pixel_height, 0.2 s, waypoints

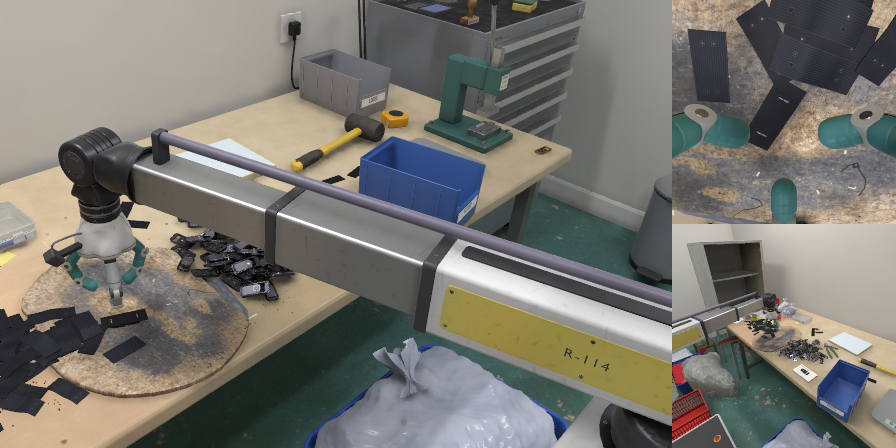R -321 708 892, 1 100 0, -41 0 91, 48, tips 0 -32 133, 28 16 133, -27 16 133. Camera 781, 3 53 85, 100 -6 0

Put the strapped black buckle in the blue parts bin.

R117290073t500500501i500500500m500500500
